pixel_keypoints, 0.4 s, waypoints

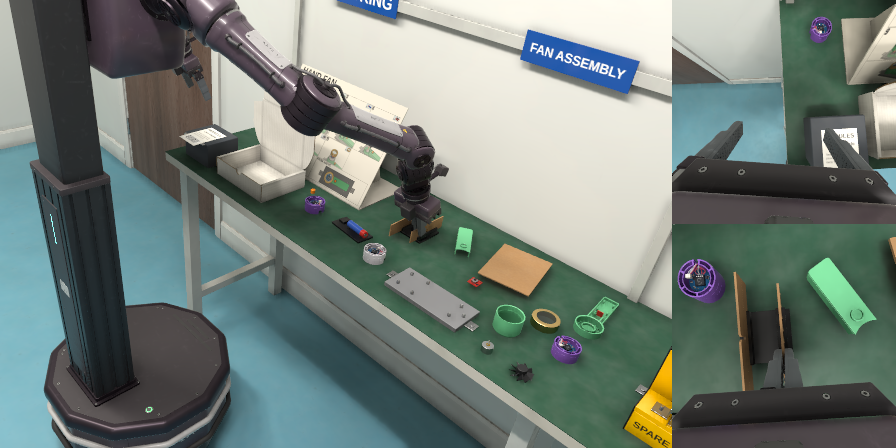R 212 14 1504, 16 68 71, 68 44 -58, 2. L -421 -411 1811, 21 68 70, 59 48 -65, 110. Base. Camera 829, 9 -84 -53

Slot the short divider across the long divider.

R580433489582485487586489490 L347247500 B500500500
